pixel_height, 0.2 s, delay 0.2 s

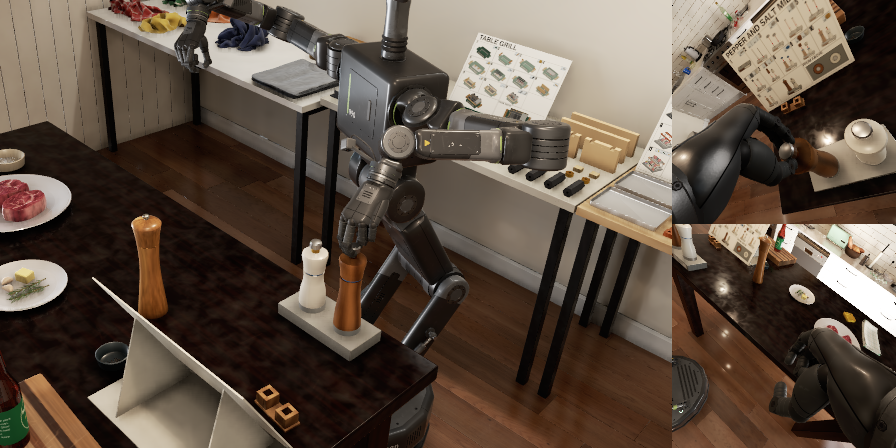R -333 754 2020, 23 97 -11, -41 0 -91, 15, tips 17 26 107, 18 68 107, 6 44 74, -10 40 66, -21 39 60. L 90 817 1257, 1 100 0, 56 -1 83, 17, tips 15 -29 124, 25 -61 126, 6 -62 125, -9 -40 58, -21 -40 53. Base. Camera 1056, 3 52 85, 100 -7 0

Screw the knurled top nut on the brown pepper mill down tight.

R200071302500500500501t500500500i500500500m500500500r500500500l500500500 L353246239499581502485t502481494i497511496m500507497r499498498l500499498 B500500500
